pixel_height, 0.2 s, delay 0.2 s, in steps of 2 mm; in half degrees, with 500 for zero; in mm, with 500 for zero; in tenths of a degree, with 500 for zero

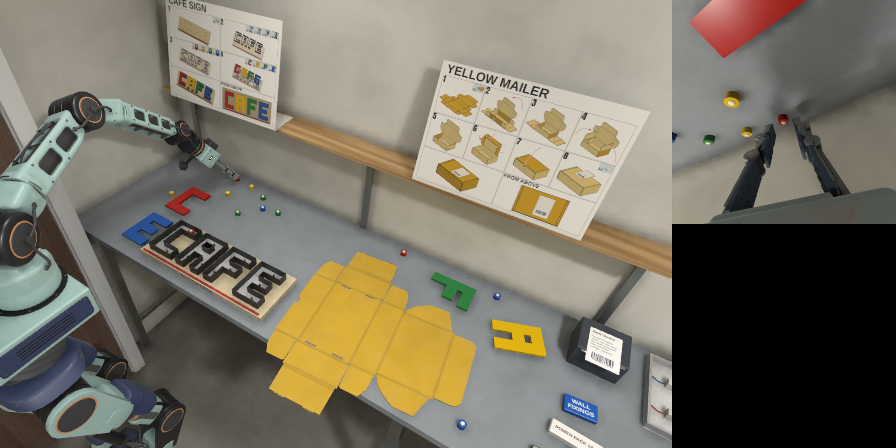R -349 932 1326, 44 80 41, -69 1 72, 33. Base. Camera 1760, 3 66 75, 100 -5 0

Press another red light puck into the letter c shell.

R234174404500500500500 B500500500
